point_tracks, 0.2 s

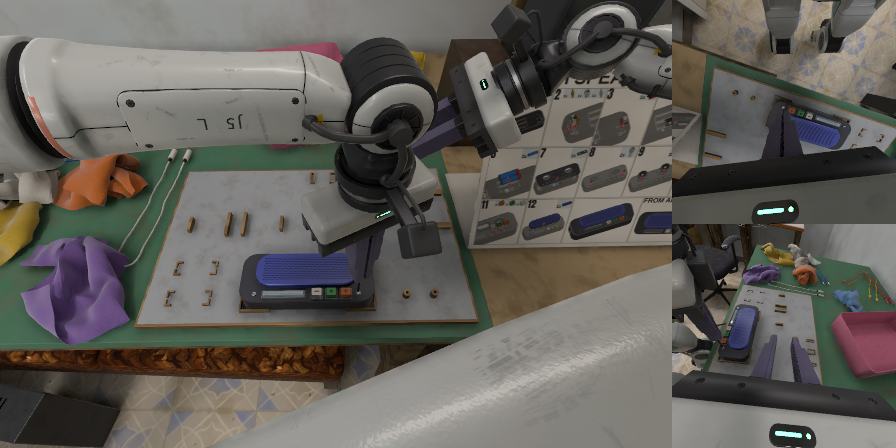R 72 -103 480, -78 33 53, 3 -83 56, 26. L 33 61 441, 0 58 81, -89 38 -27, 2. Base. Head -21 54. Camera 514, 0 -59 -81
0: (464.4, 111.1, 0.416)
1: (384.8, 164.7, 0.467)
2: (383.0, 142.5, 0.493)
10: (366.4, 215.0, 0.343)
11: (352.2, 271.8, 0.438)
12: (366.3, 265.0, 0.444)
base: (0.000, 0.000, 0.000)
head: (-0.360, 0.944)

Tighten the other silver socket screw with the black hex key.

0: (464.5, 111.0, 0.415)
1: (384.9, 164.6, 0.467)
2: (383.1, 142.4, 0.492)
10: (366.7, 215.6, 0.343)
11: (355.3, 274.5, 0.435)
12: (363.3, 263.7, 0.445)
head: (-0.361, 0.944)
